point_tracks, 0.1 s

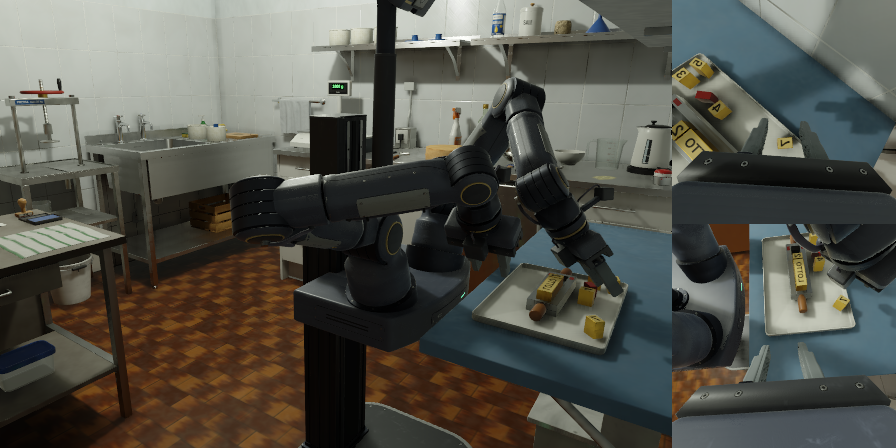R 271 73 867, 35 64 69, 81 17 -56, 39. L 496 110 910, 61 77 19, 2 22 -98, 44. Base. Camera 456, 0 -96 -27
0: (479.7, 221.0, 0.785)
1: (473.3, 261.4, 0.884)
2: (506.7, 268.7, 0.850)
10: (571.3, 232.5, 0.887)
11: (615.3, 288.7, 0.878)
12: (595.8, 277.0, 0.941)
base: (0.000, 0.000, 0.000)

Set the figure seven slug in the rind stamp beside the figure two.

0: (479.7, 220.8, 0.785)
1: (473.3, 261.3, 0.884)
2: (506.7, 268.6, 0.851)
10: (562.9, 247.6, 0.871)
11: (604.5, 303.6, 0.874)
12: (582.2, 289.5, 0.936)
